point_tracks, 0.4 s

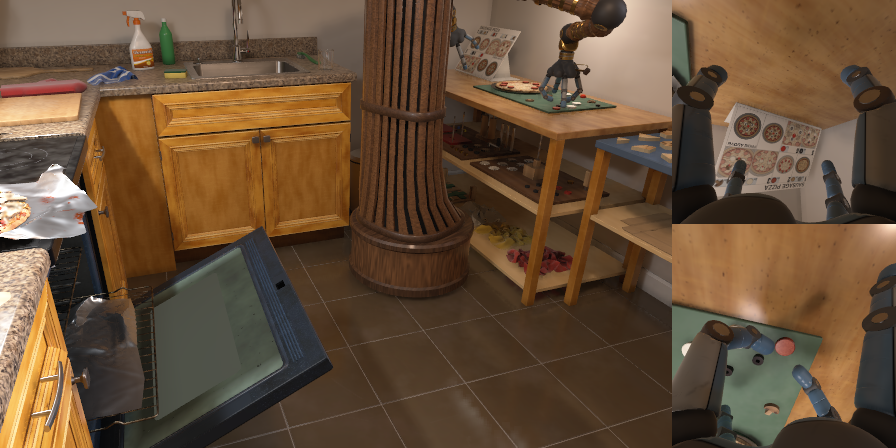R 977 -538 2323, 0 90 43, -97 -10 21, 42, tips 0 -31 163, 143 0 160, 0 31 163, -146 0 157. L 667 -925 2901, 36 53 77, -91 38 16, 195, tips 0 110 179, 110 0 179, 0 -110 179, -110 0 179. Base. Camera 1353, 0 -90 -43
0: (562.3, 72.4, 2.272)
1: (564.8, 100.8, 2.317)
2: (549.9, 100.1, 2.330)
3: (0.000, -0.031, 0.163)
4: (0.143, 0.000, 0.160)
5: (0.000, 0.031, 0.163)
6: (-0.146, 0.000, 0.157)
10: (452.6, 36.8, 2.808)
11: (438.2, 62.8, 2.917)
12: (475.4, 45.8, 2.884)
13: (0.000, 0.110, 0.179)
14: (0.110, 0.000, 0.179)
15: (0.000, -0.110, 0.179)
16: (-0.110, 0.000, 0.179)
base: (0.000, 0.000, 0.000)

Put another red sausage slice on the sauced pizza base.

0: (560.3, 78.4, 2.285)
1: (562.7, 106.5, 2.330)
2: (548.1, 105.8, 2.343)
3: (0.000, -0.029, 0.163)
4: (0.146, 0.000, 0.157)
5: (0.000, 0.029, 0.163)
6: (-0.147, 0.000, 0.157)
10: (452.6, 36.7, 2.808)
11: (438.2, 62.8, 2.917)
12: (475.4, 45.8, 2.883)
